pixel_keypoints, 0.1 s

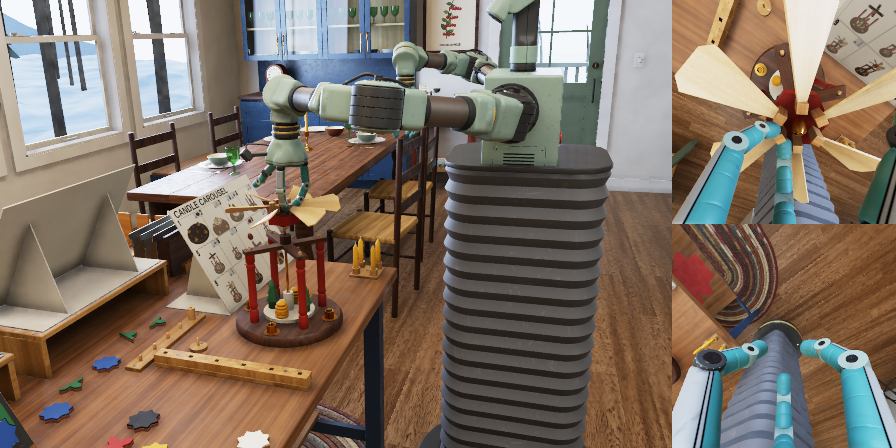R 225 -295 1972, 3 95 30, 99 -7 11, 44, tips 0 -30 146, 26 15 147, -26 15 147. L -108 -48 1379, 1 95 31, -69 -22 69, 81, tips 0 119 121, 12 -6 148, -11 -6 148. Base. Camera 672, -3 -95 -30

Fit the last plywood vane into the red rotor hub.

R568307500557364500579362500t500499500i500500499m500500500 L450390500440463496464474504t500500501i488502495m512502495 B500500500
